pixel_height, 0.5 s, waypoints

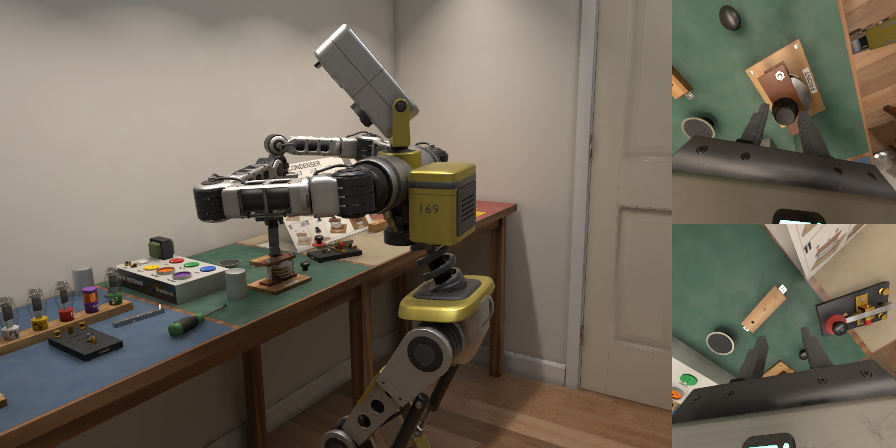R -182 353 1788, 0 100 1, 93 -1 36, 47. L -182 399 1556, 0 100 0, 21 0 -98, 42. Base. Camera 501, -1 21 98, 100 4 0

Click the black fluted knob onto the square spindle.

R280213148500500500563 L278213199500500500539 B500500500
